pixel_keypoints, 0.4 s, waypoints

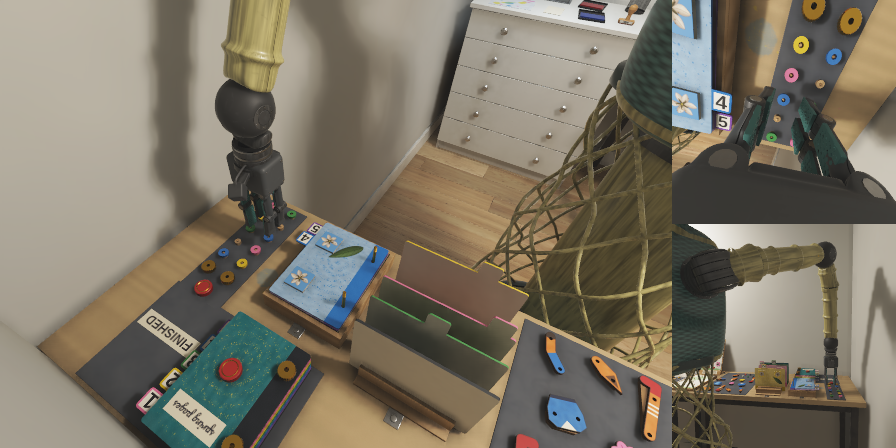R -139 -13 699, -2 69 73, -85 -39 34, 34. Base. Camera 1375, 3 -69 -72

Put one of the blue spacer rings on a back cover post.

R423433531440509529422495525 B500500500
